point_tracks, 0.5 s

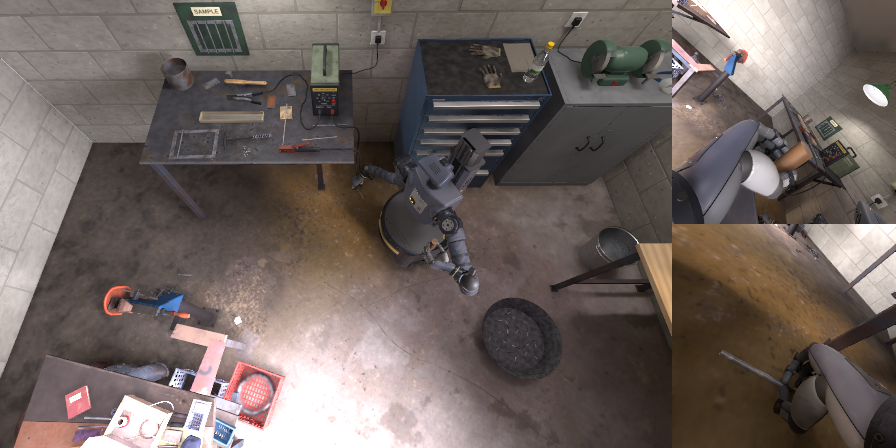R 167 -287 2591, 1 41 91, -89 41 -18, 0, tips 17 35 106, 19 53 108, 7 45 65, -10 42 58, -22 41 52. L 433 94 1442, -21 -89 41, 98 -20 8, 21, tips 15 -28 124, 21 -64 125, 5 -65 125, -12 -65 122, -27 -61 109. Base. Camera 2280, -1 -41 -91
0: (356.5, 179.4, 2.481)
1: (356.9, 186.9, 2.593)
2: (354.7, 187.9, 2.589)
3: (0.017, 0.035, 0.106)
4: (0.019, 0.053, 0.108)
5: (0.007, 0.045, 0.065)
6: (-0.010, 0.042, 0.058)
7: (-0.022, 0.041, 0.052)
10: (440.8, 269.2, 1.393)
11: (435.9, 242.9, 1.444)
12: (427.1, 244.8, 1.440)
13: (0.015, -0.028, 0.124)
14: (0.021, -0.064, 0.125)
15: (0.005, -0.065, 0.125)
16: (-0.012, -0.065, 0.122)
17: (-0.027, -0.061, 0.109)
base: (0.000, 0.000, 0.000)

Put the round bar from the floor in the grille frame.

0: (356.6, 178.8, 2.474)
1: (356.9, 186.4, 2.585)
2: (354.7, 187.4, 2.582)
3: (0.018, 0.038, 0.104)
4: (0.020, 0.050, 0.106)
7: (-0.022, 0.041, 0.053)
10: (440.8, 269.1, 1.393)
11: (434.5, 243.2, 1.443)
12: (428.7, 244.4, 1.440)
13: (0.019, -0.065, 0.107)
14: (0.020, -0.043, 0.116)
15: (0.004, -0.054, 0.121)
16: (-0.012, -0.060, 0.121)
17: (-0.027, -0.062, 0.109)
